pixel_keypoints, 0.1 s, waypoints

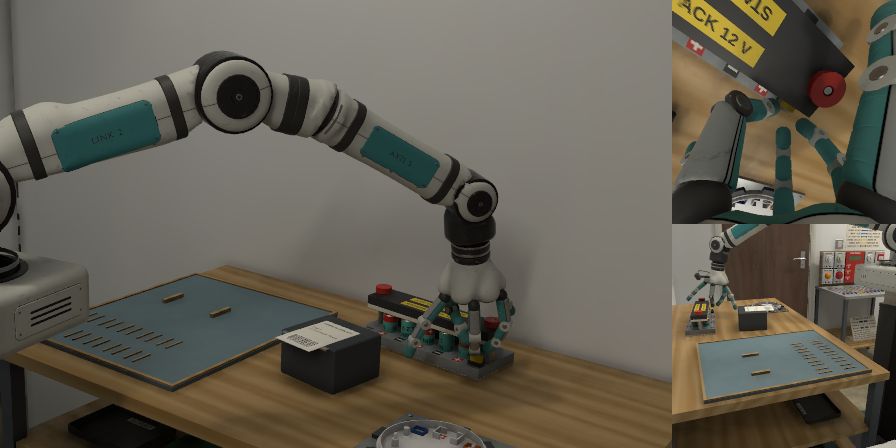R 220 189 1581, 8 92 38, 53 28 -80, 24, tips 0 -20 146, 105 -34 136, 12 18 147, -11 14 145, -103 -33 137. Base. Camera 644, 4 -97 -26

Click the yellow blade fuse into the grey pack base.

R630560490622654491642671488t500499500i506498494m500499499r499503501l494498496 B500501500
